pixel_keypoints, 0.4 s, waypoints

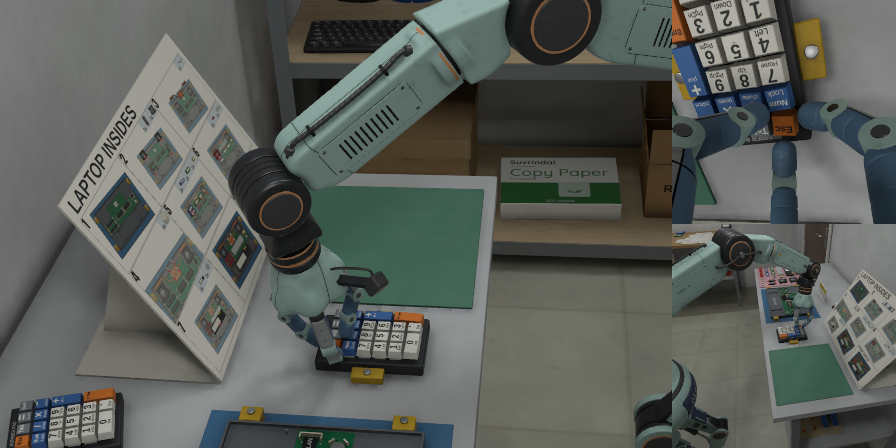R -5 140 1365, 26 69 67, -75 58 -31, 23, tips 0 -20 147, 17 10 147, -17 10 147. Base. Camera 960, -8 -80 -59

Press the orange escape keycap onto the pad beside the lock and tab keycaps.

R469558496505646494486669497t500506500i494497500m505497500 B500500500
